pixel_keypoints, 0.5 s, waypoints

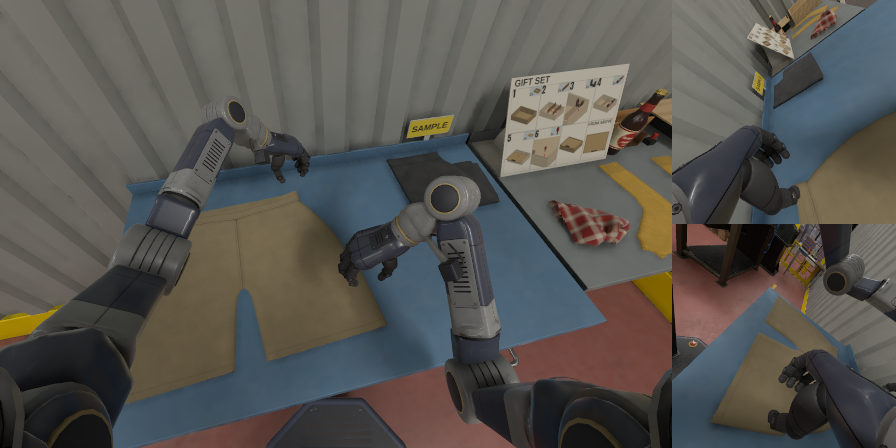R 65 108 584, 0 60 80, -99 10 -8, 41, tips 15 19 124, 21 74 126, 4 75 125, -13 75 122, -27 77 109. L -117 -130 767, -2 57 82, -86 42 -30, 40, tips 15 -19 125, 21 -75 126, 4 -74 125, -12 -75 122, -28 -76 110. Base. Head 0 53. Camera 1507, 0 -60 -80

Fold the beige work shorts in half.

R533582650542615627514620627t500500500m500500500l500500500 L455427611449477596469463596t500500500i500500500m500500501r500500500l500500500 B500500500 E500500
